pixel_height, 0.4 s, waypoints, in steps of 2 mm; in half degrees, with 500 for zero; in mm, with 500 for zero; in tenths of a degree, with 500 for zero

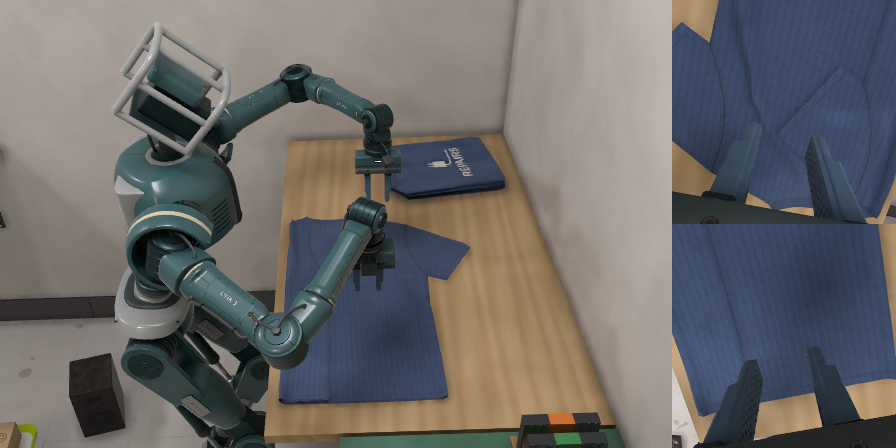R 33 1058 1198, 0 99 14, 100 0 2, 35. L 69 1059 1532, 0 99 -13, -100 -1 -2, 35. Base. Camera 2079, -2 60 80, 100 3 0

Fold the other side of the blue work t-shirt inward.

R367295494 L377206494 B500500500
